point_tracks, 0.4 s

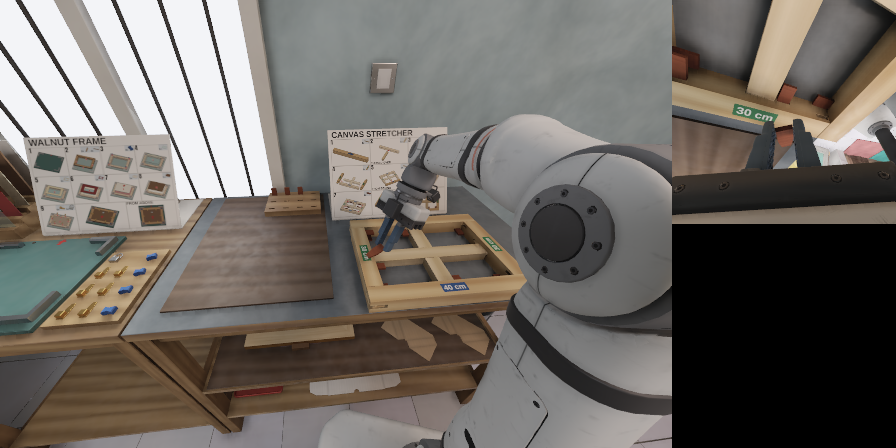R 119 48 553, -34 86 38, 54 51 -67, 19. Base. Camera 461, 0 -80 -60
0: (405.7, 198.6, 0.508)
1: (377.9, 238.1, 0.566)
2: (388.8, 247.1, 0.540)
base: (0.000, 0.000, 0.000)

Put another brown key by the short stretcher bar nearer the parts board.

0: (435.7, 220.1, 0.498)
1: (398.1, 255.7, 0.547)
2: (408.5, 266.3, 0.520)
